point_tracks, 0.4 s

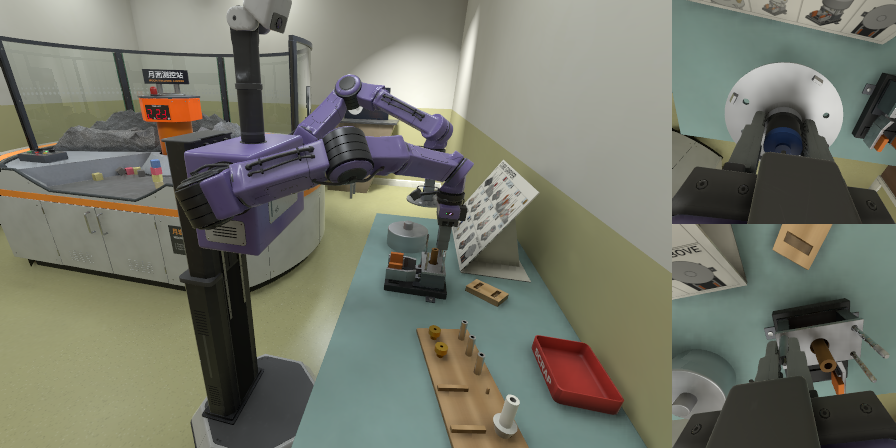R 295 55 893, -1 92 40, -24 38 -89, 12. L 305 -97 1067, -2 92 40, -24 38 -89, 43. Base. Camera 507, 2 -92 -40
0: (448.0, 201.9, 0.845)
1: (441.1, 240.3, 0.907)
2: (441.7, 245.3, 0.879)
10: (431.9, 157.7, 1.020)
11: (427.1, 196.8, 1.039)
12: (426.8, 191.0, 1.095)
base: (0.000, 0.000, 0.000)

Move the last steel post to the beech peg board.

0: (449.6, 191.8, 0.834)
1: (442.6, 232.1, 0.891)
2: (443.0, 235.1, 0.873)
10: (431.8, 157.2, 1.019)
11: (426.9, 195.9, 1.043)
12: (426.7, 191.1, 1.090)
